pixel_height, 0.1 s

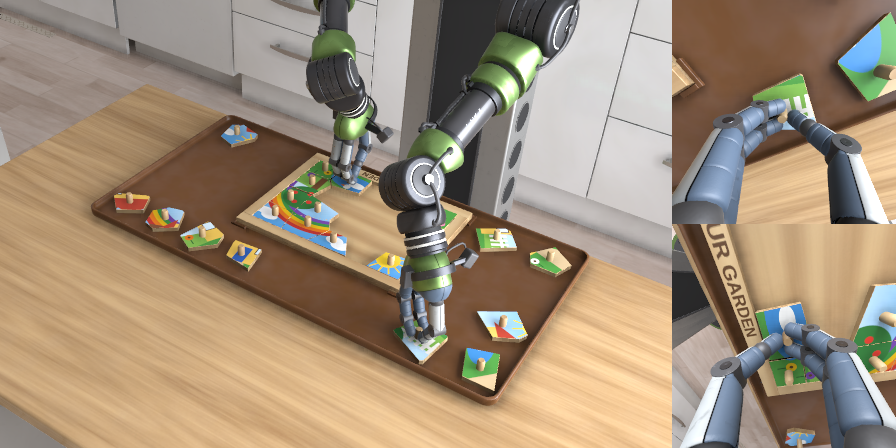R 65 922 1357, -1 100 -2, -61 -2 -79, 0, tips 0 -9 146, 12 9 147, -12 7 147. L 165 930 951, 0 100 0, 41 0 -91, 2, tips 0 12 145, 12 -7 147, -12 -8 146. Base. Camera 963, 2 61 79, 100 -4 0

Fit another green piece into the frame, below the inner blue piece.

R350171041500500500501t500503499i500496499m500497499 L420320050500500500498t500499500i500502499m500501499
